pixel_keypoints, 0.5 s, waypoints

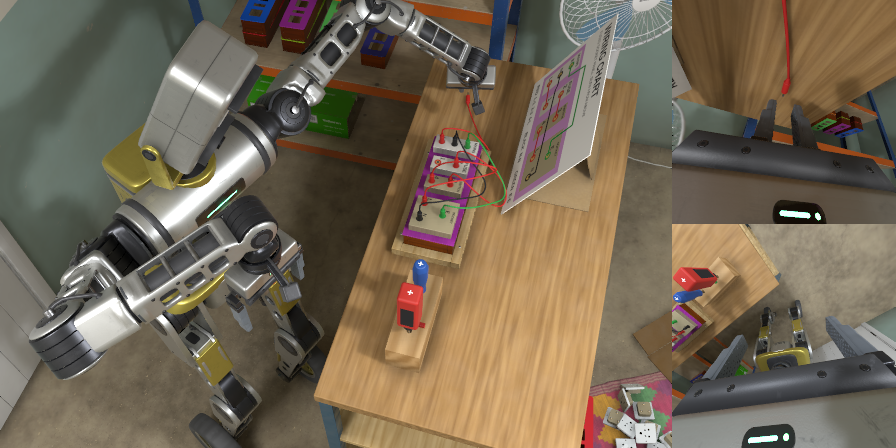R -102 116 1268, 8 56 82, -66 65 -38, 110. L 327 -336 1960, 12 9 99, -99 -5 12, 22. Base. Camera 1505, -7 -56 -82

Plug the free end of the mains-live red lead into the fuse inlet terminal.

R424548500 L632295520622312519638313519 B500500500
